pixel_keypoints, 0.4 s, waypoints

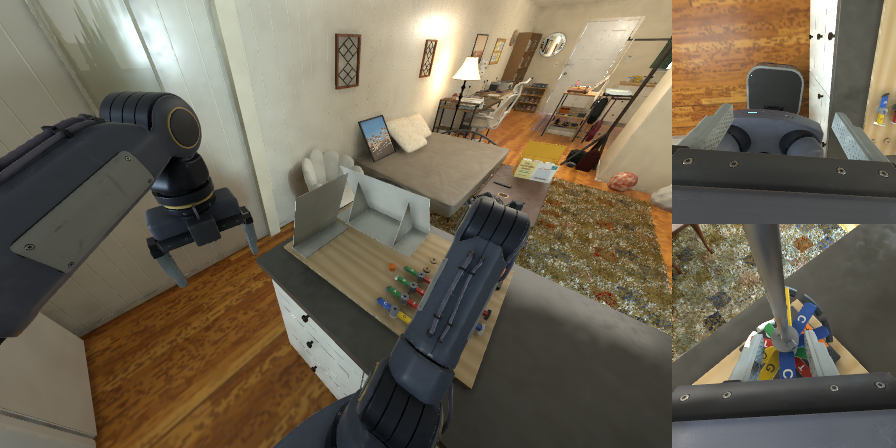R 567 65 786, 62 53 58, 20 61 -77, 44. L -203 65 390, 0 78 62, 80 -37 47, 110. Base. Camera 701, 0 -78 -62

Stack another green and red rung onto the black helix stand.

R639492469645513468658535453 L356468499419531499342582499 B500500500
